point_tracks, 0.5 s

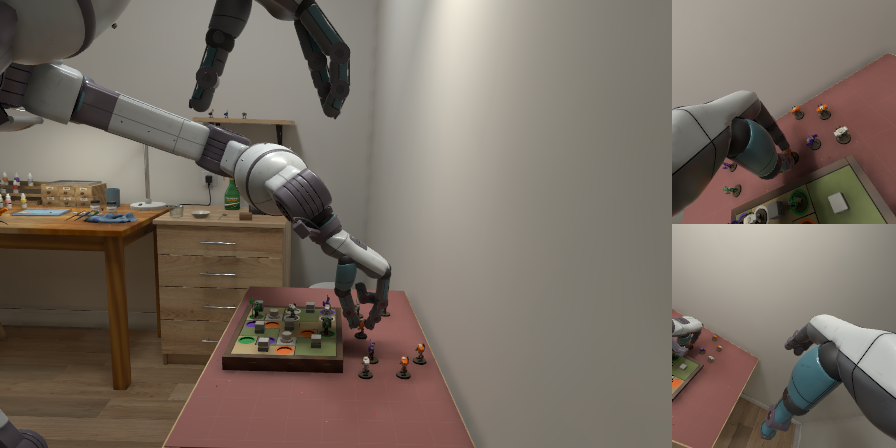R -76 -137 513, -3 98 19, 100 3 1, 119, tips 21 -14 152, 30 130 154, 6 130 155. L 49 177 875, -3 98 19, -100 -2 -5, 0, tips 22 -44 153, 25 -72 155, 9 -55 88. Base. Camera 1181, 3 -98 -19
0: (266.3, -21.2, 0.490)
1: (201.9, 95.3, 0.512)
2: (329.2, 99.8, 0.514)
3: (0.021, -0.014, 0.152)
4: (0.030, 0.130, 0.154)
5: (0.006, 0.130, 0.155)
10: (364.0, 255.6, 0.852)
11: (355.8, 317.7, 0.875)
12: (366.5, 317.8, 0.876)
13: (0.022, -0.044, 0.153)
14: (0.025, -0.072, 0.155)
15: (0.009, -0.055, 0.088)
base: (0.000, 0.000, 0.000)

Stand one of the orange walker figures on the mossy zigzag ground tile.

0: (266.3, -21.4, 0.490)
1: (201.8, 95.1, 0.512)
2: (329.2, 99.6, 0.514)
10: (364.9, 236.3, 0.844)
11: (356.5, 299.5, 0.867)
12: (367.4, 299.7, 0.868)
13: (0.022, -0.048, 0.152)
14: (0.025, -0.068, 0.154)
15: (0.009, -0.055, 0.089)
